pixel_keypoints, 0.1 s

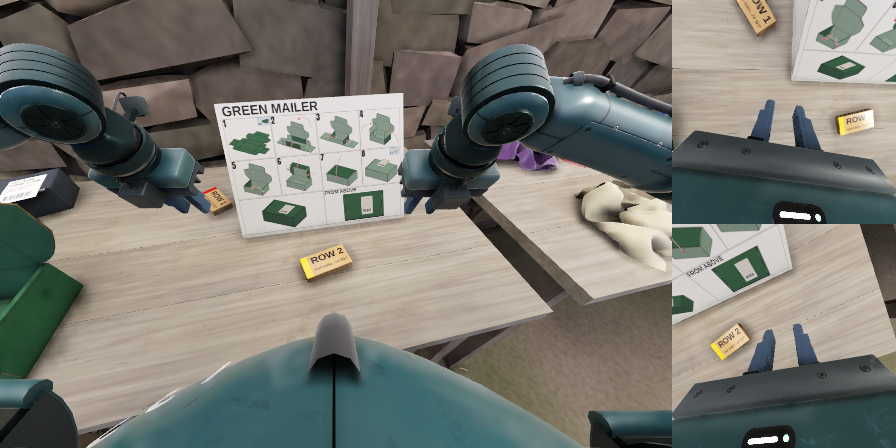R 146 -31 391, 0 38 93, 100 -1 1, 27. L -250 -32 392, 0 38 92, 100 0 -1, 27. Base. Head 0 46. Camera 1206, 0 -70 -72

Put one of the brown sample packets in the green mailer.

R615407500 L301406502 B505486496 E500500
